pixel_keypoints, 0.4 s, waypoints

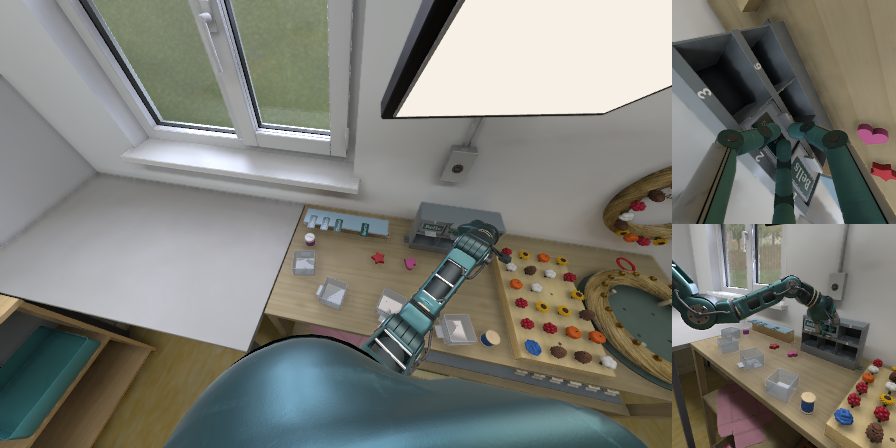R 402 40 762, 12 2 99, -93 36 11, 11, tips 0 -14 152, 12 7 153, -12 7 153. Base. Camera 765, 0 -62 -78

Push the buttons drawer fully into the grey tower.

R639518502627512501616519502t500497500i501501500m498501500 B500500500
